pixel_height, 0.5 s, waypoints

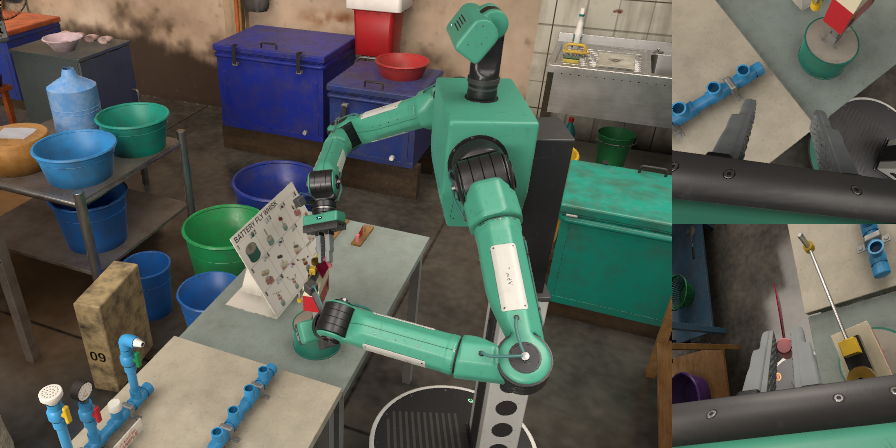R -25 929 1389, 4 73 -68, -83 40 38, 14. L -52 972 1140, -27 70 66, 93 1 38, 50. Base. Camera 1277, 0 51 86, 100 0 0

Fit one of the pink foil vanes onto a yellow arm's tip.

R310272354503482548497 B500500500
